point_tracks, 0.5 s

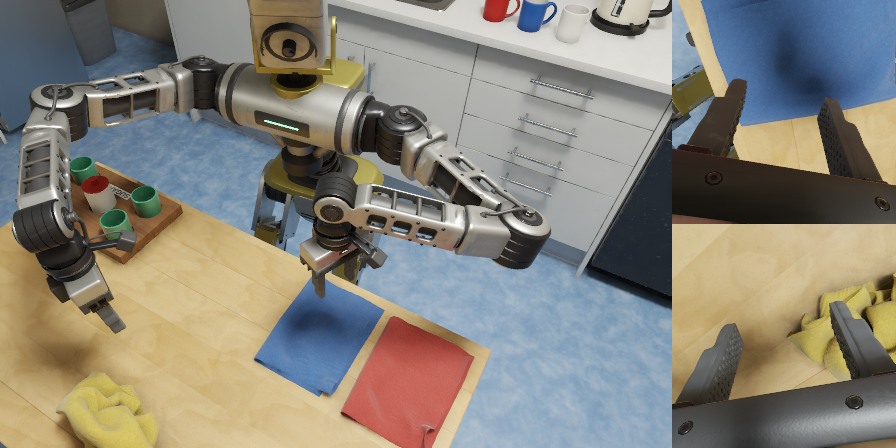R -377 143 859, 11 67 73, 57 56 -60, 66. L -2 103 927, 0 68 73, -80 43 -41, 55. Base. Camera 1691, 1 -69 -72
0: (73.9, 264.6, 0.771)
1: (100.9, 292.1, 0.885)
2: (116.9, 326.3, 0.834)
10: (333.9, 236.1, 0.840)
11: (316.9, 290.6, 0.912)
12: (350.3, 270.8, 0.942)
base: (0.000, 0.000, 0.000)

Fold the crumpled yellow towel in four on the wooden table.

0: (69.4, 263.1, 0.785)
1: (108.9, 288.4, 0.900)
2: (106.0, 328.4, 0.840)
10: (334.0, 236.1, 0.840)
11: (316.9, 290.7, 0.912)
12: (350.3, 270.8, 0.942)
